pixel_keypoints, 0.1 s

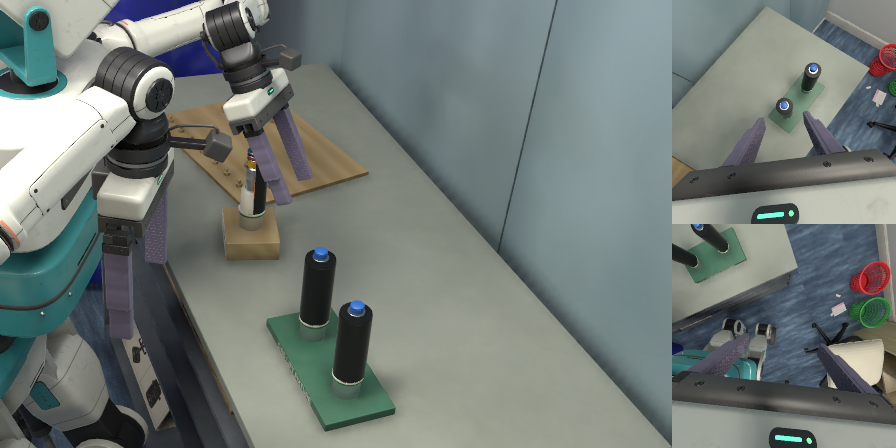R -223 73 1121, -10 82 56, -12 55 -82, 128. L -66 -61 1515, 34 86 39, -36 50 -79, 71. Base. Camera 1864, 10 -82 -56

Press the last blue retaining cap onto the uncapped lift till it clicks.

done
